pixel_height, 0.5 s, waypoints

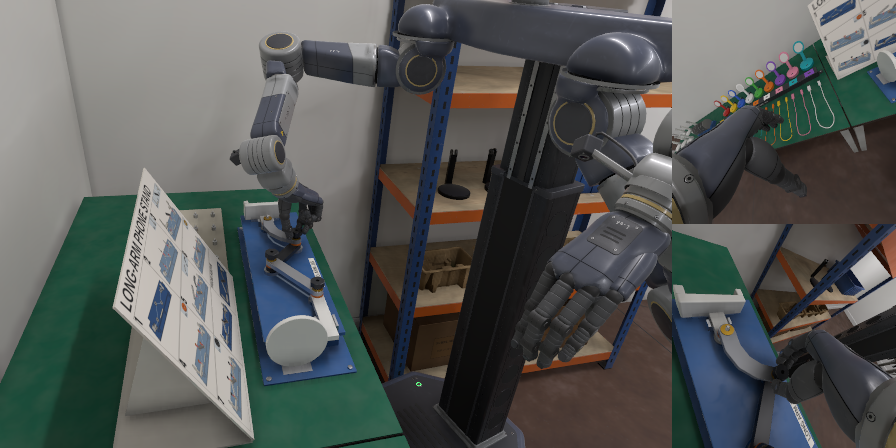R -55 517 938, 0 100 0, 62 0 79, 23, tips 15 27 124, 24 65 125, 6 66 125, -10 40 66, -21 40 59. L 270 334 420, 0 100 0, 87 0 50, 96, tips 15 12 123, 21 -106 124, 4 -106 125, -13 -107 122, -28 -104 102. Base. Camera 613, 3 47 88, 100 -6 0

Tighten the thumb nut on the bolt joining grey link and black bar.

R295229097500610500483t501510498i499495499m500494498r500500495l500500496 L559324279500500500500 B500500500
